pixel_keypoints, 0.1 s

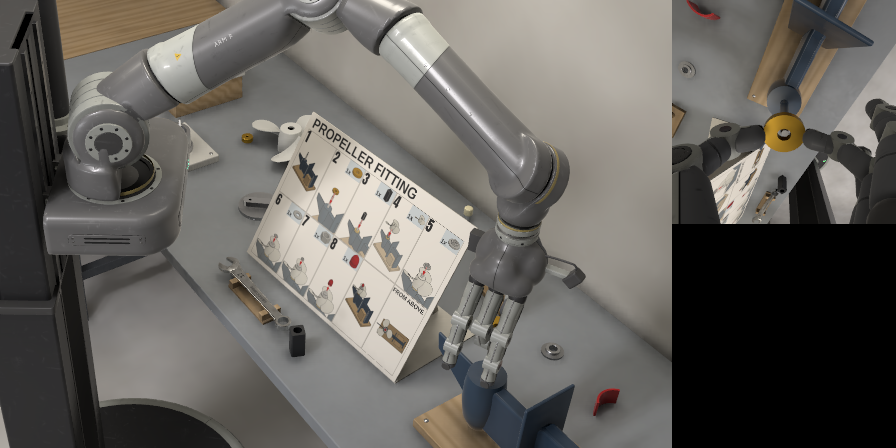R 238 151 1543, -5 79 62, -54 50 -68, 37, tips 0 -31 159, 30 95 176, 0 29 160, -30 96 176. Base. Camera 1308, 5 -78 -62

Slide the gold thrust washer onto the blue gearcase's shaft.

R671568505665648501653672508t500513494i500500500m500479490r500500500 B500500500
